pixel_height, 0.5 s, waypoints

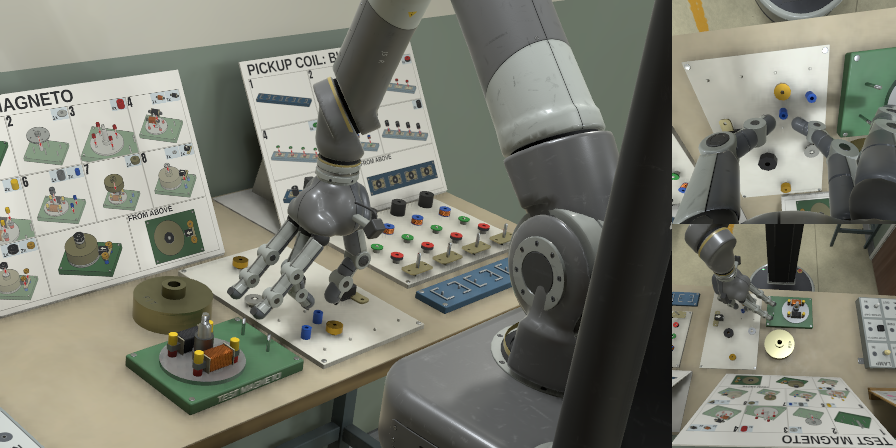R 61 729 1413, -2 100 -1, -82 -2 -57, 20, tips 0 -23 176, 30 121 160, 0 20 178, -30 121 160. Camera 778, 5 40 91, 99 -11 0

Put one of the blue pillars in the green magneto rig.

R317306025500501500501t500500500i500503497m500501500r500504496
